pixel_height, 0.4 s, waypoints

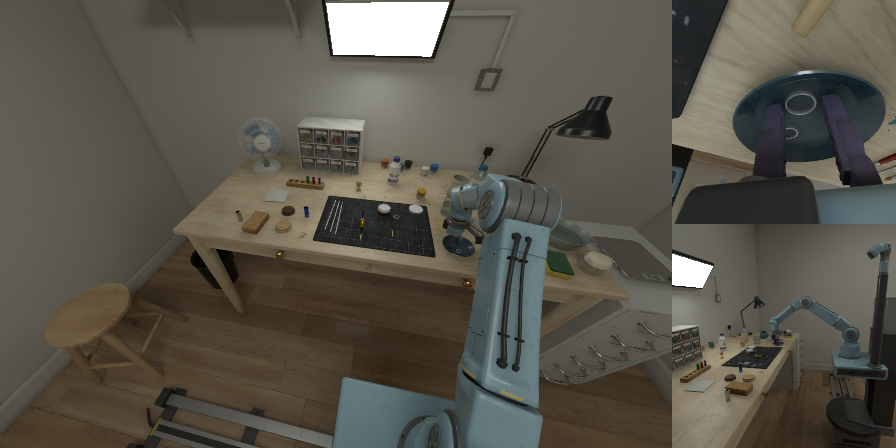R 428 609 565, 7 99 -10, 78 0 62, 28. Base. Camera 628, 0 67 74, 100 0 0

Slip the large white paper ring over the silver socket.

R451243016500500500490
